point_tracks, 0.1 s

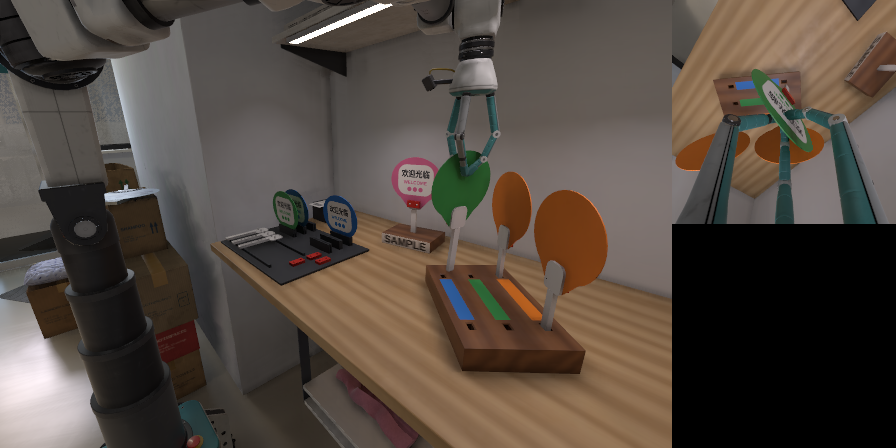R 265 -109 635, 4 95 31, 63 -27 73, 0, tips 0 -3 198, 7 4 198, -3 4 199. Base. Camera 1209, -4 -95 -31
0: (470.0, 107.3, 0.598)
1: (462.9, 170.3, 0.628)
2: (466.1, 169.0, 0.642)
3: (0.000, -0.003, 0.198)
4: (0.007, 0.004, 0.198)
5: (-0.003, 0.004, 0.199)
base: (0.000, 0.000, 0.000)

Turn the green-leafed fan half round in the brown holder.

0: (466.6, 107.7, 0.598)
1: (452.1, 170.8, 0.630)
2: (469.3, 169.2, 0.642)
3: (0.000, 0.014, 0.191)
4: (-0.013, -0.008, 0.188)
5: (0.021, -0.012, 0.186)
